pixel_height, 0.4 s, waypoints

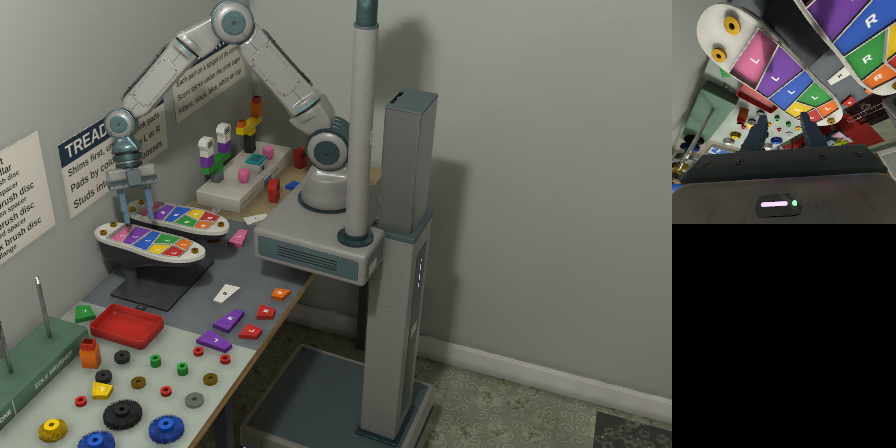R -448 937 1545, 16 92 -36, 90 1 43, 46. Base. Camera 1174, 2 52 85, 100 -3 0

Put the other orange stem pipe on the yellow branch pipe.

R114250217516447513500 B500500500
